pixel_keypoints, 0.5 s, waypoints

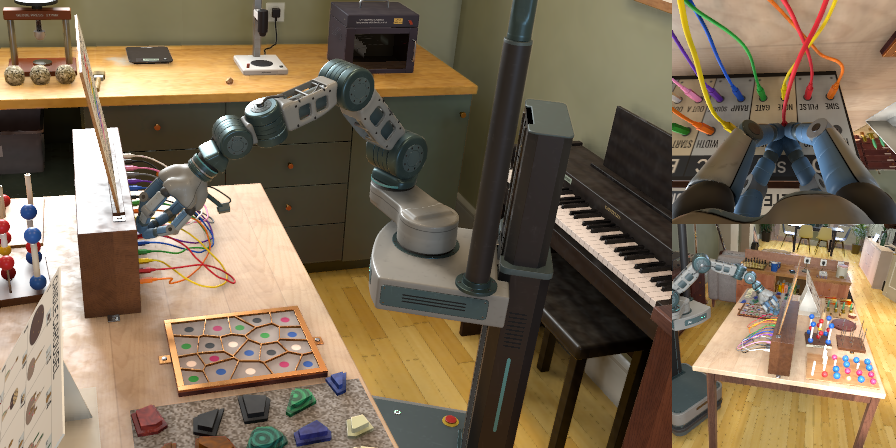R -392 5 1654, -71 69 16, -29 -8 -95, 0, tips 0 -11 159, 13 0 159, 0 7 157, -9 0 158. Base. Camera 925, 7 -89 -45

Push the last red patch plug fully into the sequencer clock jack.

R353442502322503515305499486t500475499i523500499m500525501r477500500 B500500500
